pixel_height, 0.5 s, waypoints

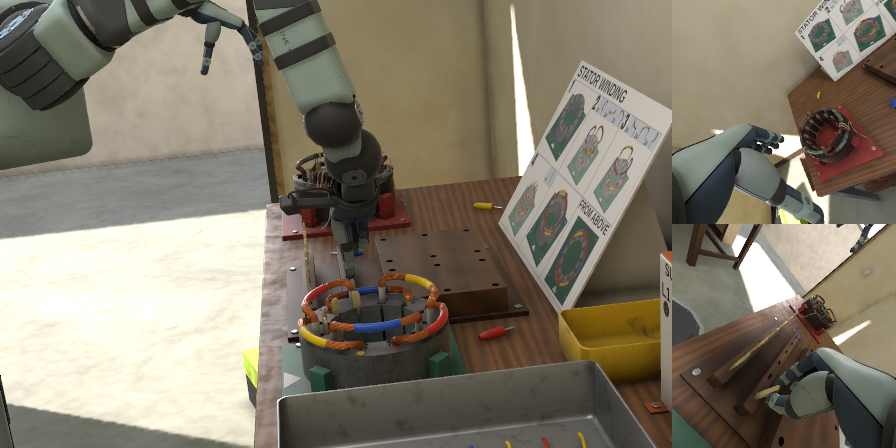R -32 489 1316, -1 100 -1, -6 1 100, 2, tips 12 28 105, 13 50 106, 6 37 62, -8 34 55. L -208 277 1791, 1 100 0, -93 1 -37, 81, tips 13 10 103, 18 -89 104, 3 -89 105, -11 -90 102. Base. Camera 574, -3 31 95, 99 10 0

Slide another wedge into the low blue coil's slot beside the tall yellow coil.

R348260092500500500498t501502500i500496499m499500499r500500500 L231064298499500501500 B500500500
